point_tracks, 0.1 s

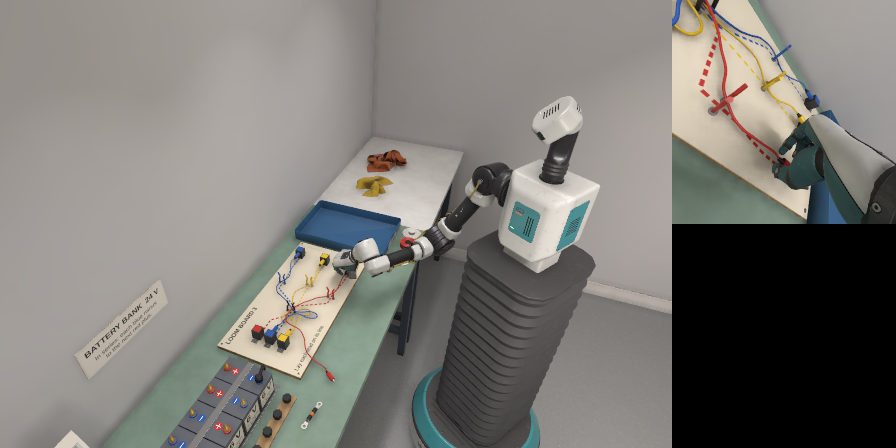R 35 198 1703, 14 61 78, -92 -22 33, 6, tips 15 32 124, 16 62 126, 6 43 74, -10 40 66, -21 39 59. Base. Camera 1200, -1 -81 -58
0: (340.0, 256.2, 1.609)
1: (346.8, 273.7, 1.699)
2: (340.8, 272.0, 1.707)
3: (0.015, 0.032, 0.124)
4: (0.016, 0.062, 0.126)
5: (0.006, 0.043, 0.074)
6: (-0.010, 0.040, 0.066)
7: (-0.021, 0.039, 0.059)
base: (0.000, 0.000, 0.000)

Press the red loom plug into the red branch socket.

0: (340.3, 256.3, 1.610)
1: (346.5, 273.5, 1.700)
2: (341.8, 272.2, 1.707)
3: (0.014, 0.037, 0.124)
4: (0.016, 0.057, 0.126)
